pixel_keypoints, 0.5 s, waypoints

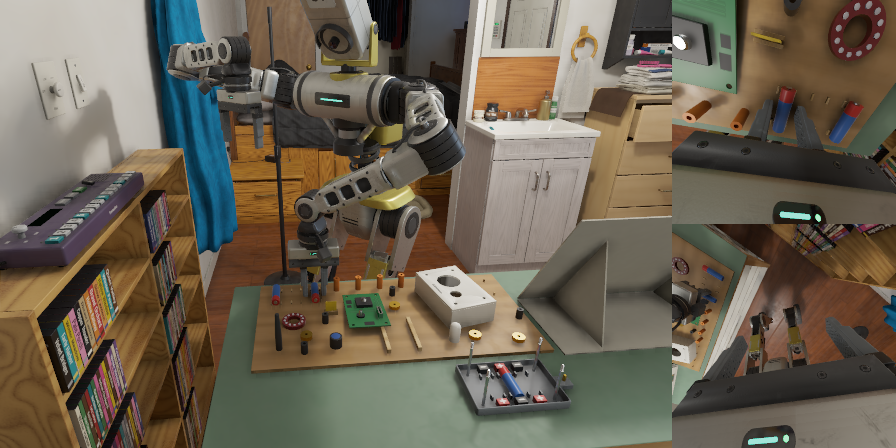R -234 -211 1091, 1 92 40, -78 -25 58, 110. L -50 153 1010, 0 92 40, -100 4 -9, 31. Base. Camera 569, 0 -92 -40

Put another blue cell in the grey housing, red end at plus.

L476522496472592498485591496 B500500500
